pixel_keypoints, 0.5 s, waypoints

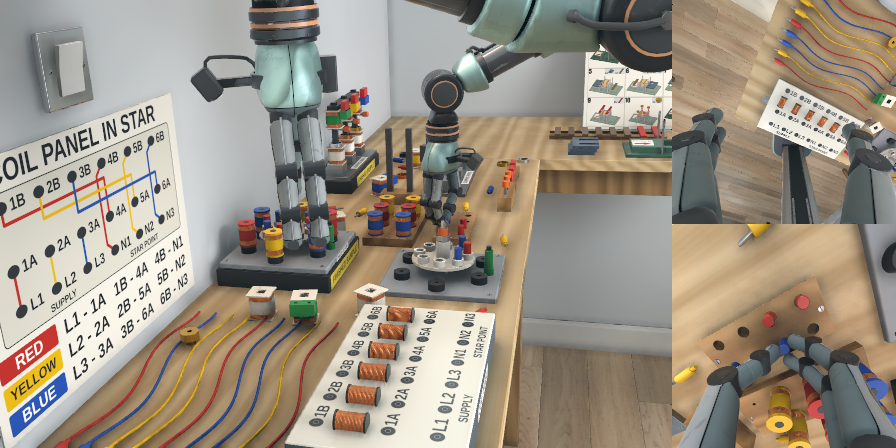R 199 -13 1409, 5 94 33, -66 28 -70, 4, tips 0 -12 146, 12 12 147, -12 6 147. L -35 -18 696, 6 94 32, -13 -31 94, 126, tips 0 75 145, 12 -74 147, -12 -74 147. Base. Camera 1288, -5 -94 -32

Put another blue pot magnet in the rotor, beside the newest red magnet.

R604383491607475490601480493t500508497i500491497m500497498 L452273500 B500500500
